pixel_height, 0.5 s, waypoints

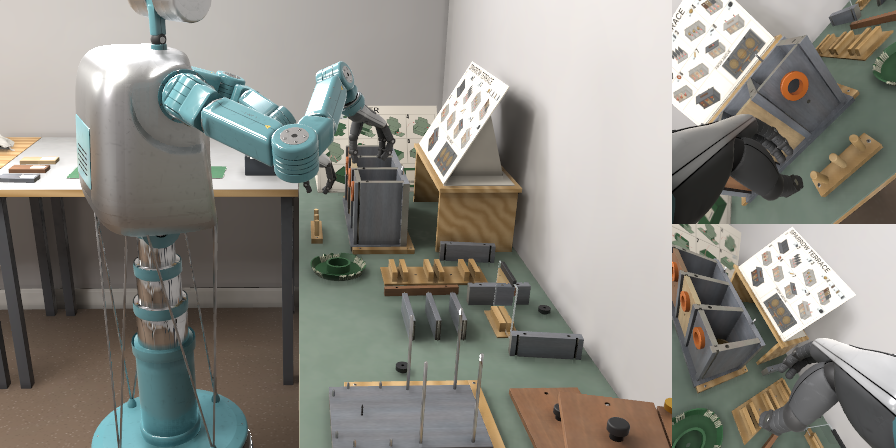R 88 484 1717, 0 100 0, 88 0 47, 60, tips 15 9 124, 24 84 126, 7 84 125. L -44 663 1999, -1 100 7, -100 0 -5, 30, tips 15 -24 125, 24 -70 126, 6 -69 126. Base. Camera 788, 1 36 93, 100 -2 0

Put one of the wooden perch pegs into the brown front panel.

R368155304500500500499t500500500 L315212051500500500501t500500500i500501500m500500500 B500500500
